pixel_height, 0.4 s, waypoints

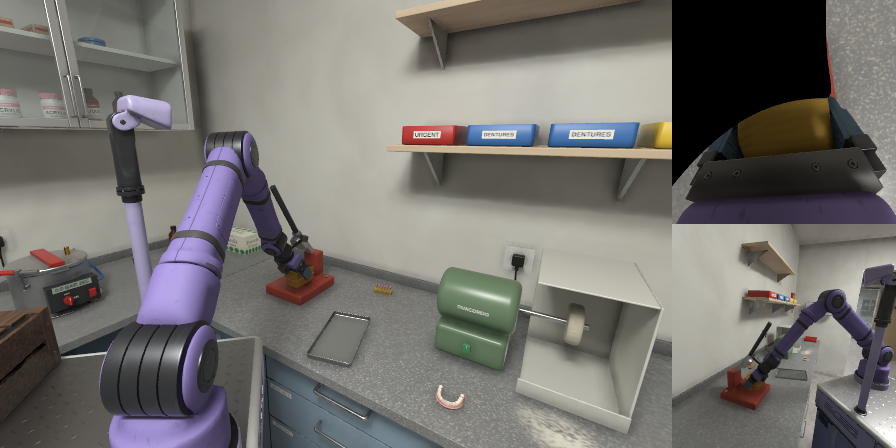R -145 503 1139, 35 79 50, 82 0 -58, 88. Camera 593, 0 26 96, 100 0 0

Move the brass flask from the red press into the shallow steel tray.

R310278107500549501490
